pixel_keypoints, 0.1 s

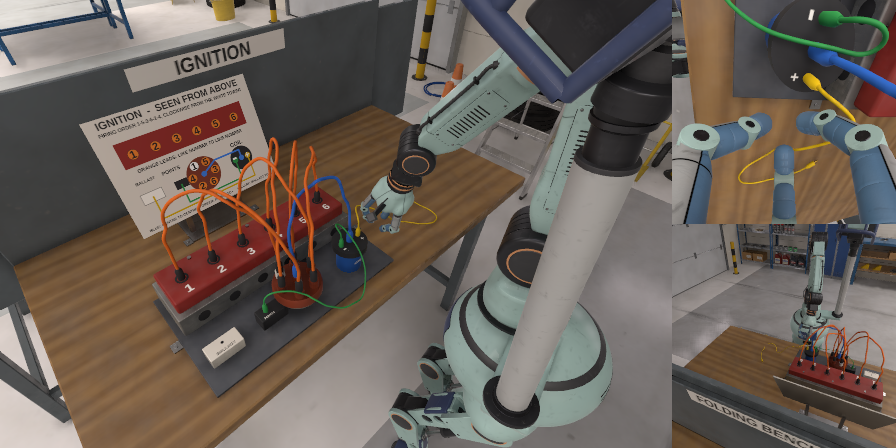R 108 -10 911, -18 51 84, -36 -83 42, 24, tips 0 -20 147, 18 10 147, -18 10 147. Base. Camera 1621, 1 -72 -69

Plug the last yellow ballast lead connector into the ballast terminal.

R561449492552506490543480496t500495500i504503500m496502500 B500500500
